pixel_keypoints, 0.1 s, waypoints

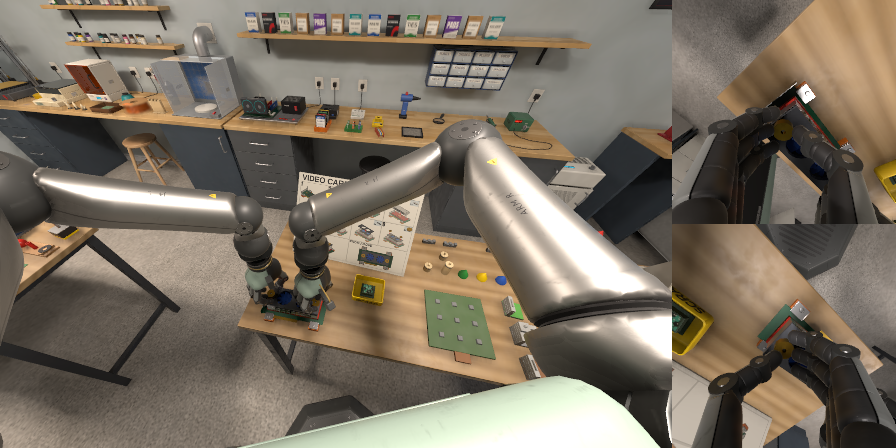R -61 213 640, -3 70 71, -82 39 -42, 10, tips 0 -11 142, 23 14 146, 0 16 146, -23 14 146. L -192 200 660, -3 71 71, 82 -39 43, 19, tips 0 18 145, 23 -13 146, 0 -19 147, -23 -11 145. Base. Head -10 46. Camera 701, 0 -69 -72

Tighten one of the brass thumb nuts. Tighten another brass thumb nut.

R477579504485608503473617502t500495503i500501501m500498500r500500500 L426565501439596495430602507t500496499i500500500m500506498r500500500 B500500500 E502500
